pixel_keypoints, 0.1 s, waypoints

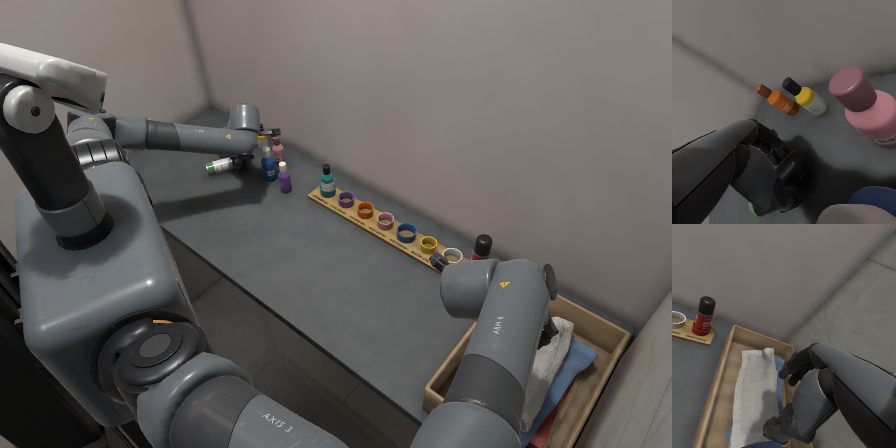R 276 181 818, 4 71 71, 93 -28 22, 58, tips 17 9 124, 27 84 125, 6 84 125, -16 84 121. L -291 -186 1449, -21 74 63, 38 66 -65, 41, tips 17 -19 124, 26 -76 125, 6 -77 125, -15 -78 121. Base. Camera 933, -4 -69 -72

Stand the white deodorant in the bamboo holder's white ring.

R683597501646677500689651502t500501500i500500500m500500500r500500500 L402349500401410503397396497t500494500i500507500m500508500r500510500 B500500500
